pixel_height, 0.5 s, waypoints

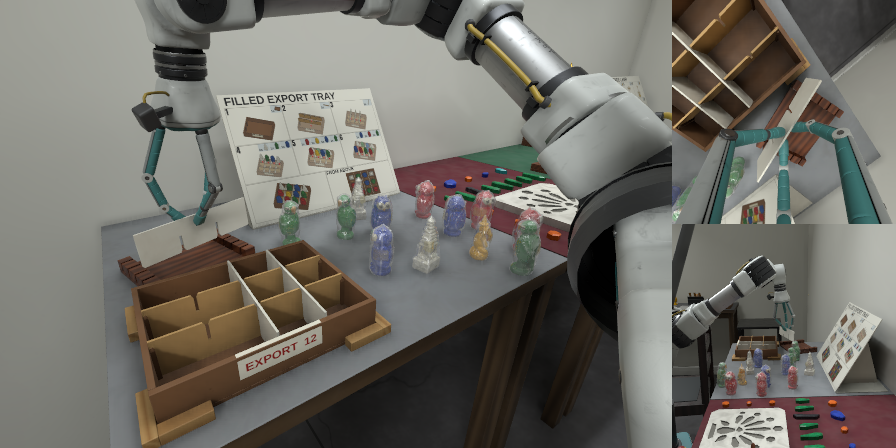R -216 210 488, -12 99 9, -78 -15 61, 10, tips 0 -4 197, 14 7 200, -14 7 200. Base. Camera 320, 0 41 91, 100 1 0

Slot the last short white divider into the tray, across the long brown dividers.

R193240120497397505497t500508497i499493499m500494499 B500500500
